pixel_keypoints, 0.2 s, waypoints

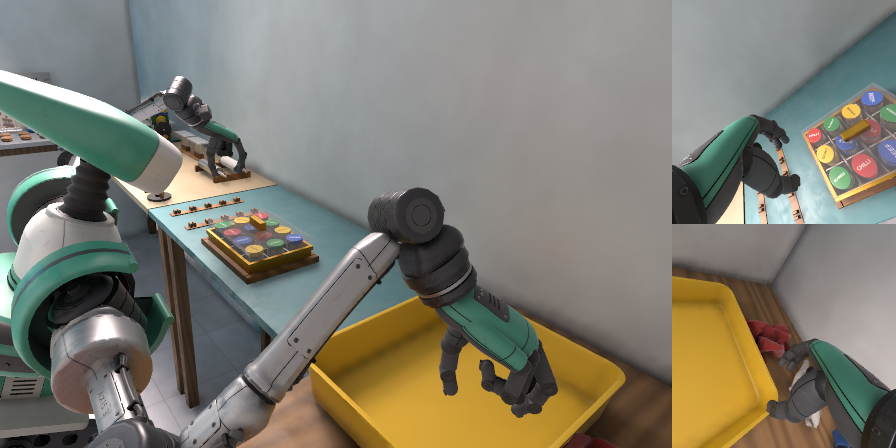R 160 180 488, -4 92 39, 96 14 -24, 55, tips 15 12 125, 24 82 126, 6 81 125, -10 40 66, -21 39 59. L -284 -141 1175, -6 91 41, -77 22 -59, 50, tips 15 -14 125, 23 -79 125, 6 -79 125, -10 -40 66, -21 -39 60. Base. Camera 541, 4 -92 -39

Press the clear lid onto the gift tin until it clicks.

done
